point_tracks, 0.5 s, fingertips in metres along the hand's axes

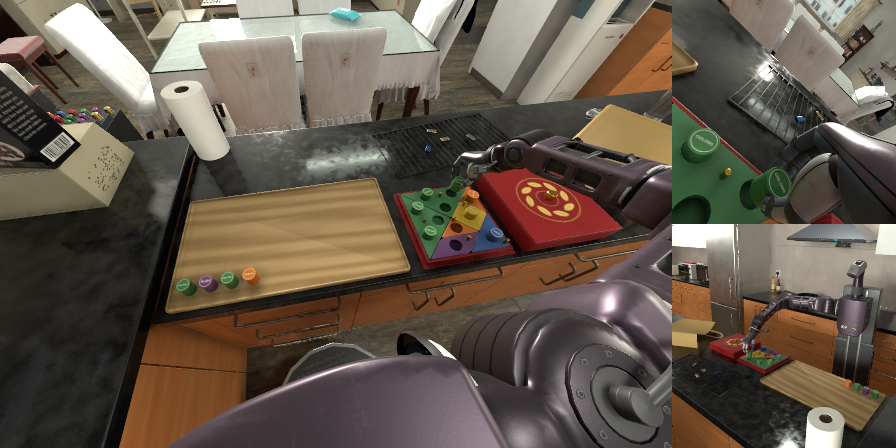R 351 -125 650, 0 56 83, -18 -81 55, 25, tips 12 18 104, 20 56 105, 5 56 106, -9 35 47, -18 35 43. Base. Head -19 56. Camera 546, 0 -56 -83
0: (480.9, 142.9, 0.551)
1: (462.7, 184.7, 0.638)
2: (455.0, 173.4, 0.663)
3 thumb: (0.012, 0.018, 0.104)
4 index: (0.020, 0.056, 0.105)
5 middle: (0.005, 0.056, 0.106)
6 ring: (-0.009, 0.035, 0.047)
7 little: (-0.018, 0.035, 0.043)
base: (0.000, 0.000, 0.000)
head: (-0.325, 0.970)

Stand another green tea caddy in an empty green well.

0: (480.1, 142.6, 0.551)
1: (460.7, 182.5, 0.642)
2: (455.6, 174.9, 0.659)
3 thumb: (0.014, 0.031, 0.102)
4 index: (0.019, 0.049, 0.104)
5 middle: (0.005, 0.051, 0.104)
